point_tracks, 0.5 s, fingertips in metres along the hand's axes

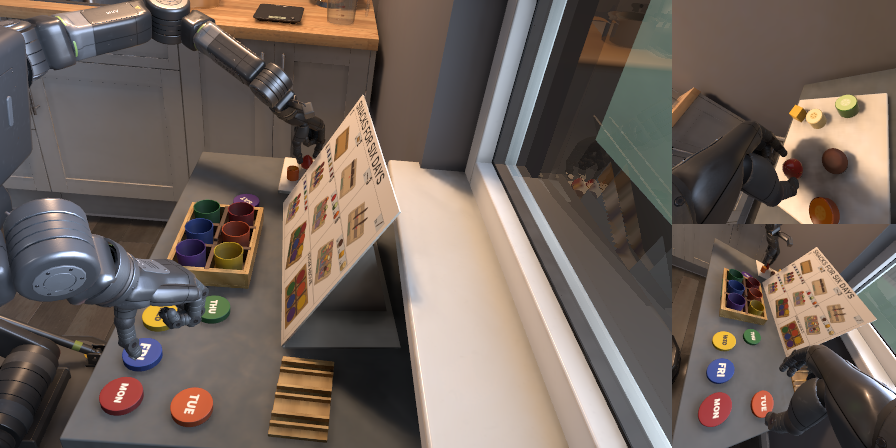R -217 133 659, -8 82 57, 60 -42 68, 62, tips 15 8 124, 24 85 126, 6 85 126, -10 40 66, -21 39 59. L -69 -167 1294, -8 82 57, -71 35 -60, 21, tips 15 -22 124, 15 -72 126, 7 -44 74, -10 -40 66, -21 -39 60. Base. Camera 641, 8 -82 -56
0: (149.2, 254.1, 0.591)
1: (132.5, 348.7, 0.631)
2: (186.7, 312.3, 0.687)
3 thumb: (0.015, 0.008, 0.124)
4 index: (0.024, 0.085, 0.126)
5 middle: (0.006, 0.085, 0.126)
6 ring: (-0.010, 0.040, 0.066)
7 little: (-0.021, 0.039, 0.059)
10: (309.4, 108.7, 1.225)
11: (300.7, 157.1, 1.281)
12: (313.1, 152.5, 1.306)
13 thumb: (0.015, -0.022, 0.124)
14 index: (0.015, -0.072, 0.126)
15 middle: (0.007, -0.044, 0.074)
16 ring: (-0.010, -0.040, 0.066)
17 little: (-0.021, -0.039, 0.060)
base: (0.000, 0.000, 0.000)

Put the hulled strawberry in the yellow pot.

0: (149.6, 254.1, 0.591)
1: (132.7, 348.7, 0.631)
2: (187.0, 312.3, 0.687)
3 thumb: (0.015, 0.007, 0.124)
7 little: (-0.022, 0.039, 0.059)
10: (309.1, 114.4, 1.233)
11: (303.5, 161.1, 1.295)
12: (310.0, 158.7, 1.308)
13 thumb: (0.015, -0.025, 0.124)
14 index: (0.015, -0.065, 0.125)
15 middle: (0.006, -0.044, 0.074)
